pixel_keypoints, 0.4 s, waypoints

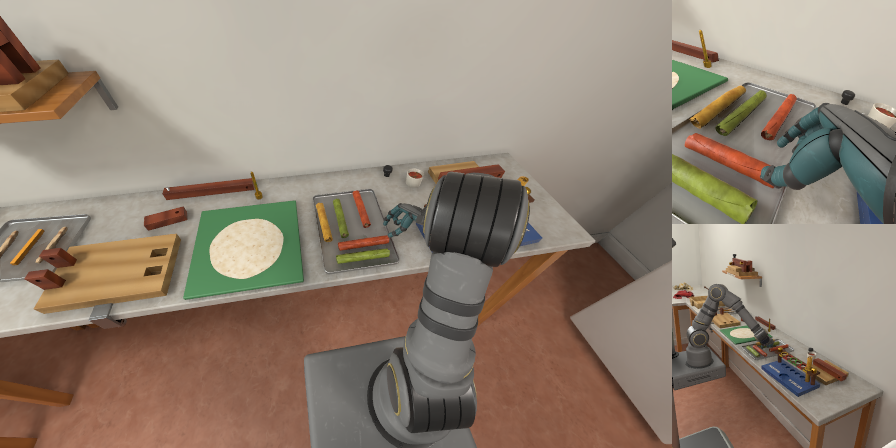R 145 11 725, -58 60 55, -19 -75 63, 17, tips 13 18 105, 13 60 106, 6 36 62. Base. Head -10 50. Camera 630, 0 -64 -77

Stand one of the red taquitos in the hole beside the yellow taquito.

R572483553544527553541515544t500500500i500500500m500500500 E500500
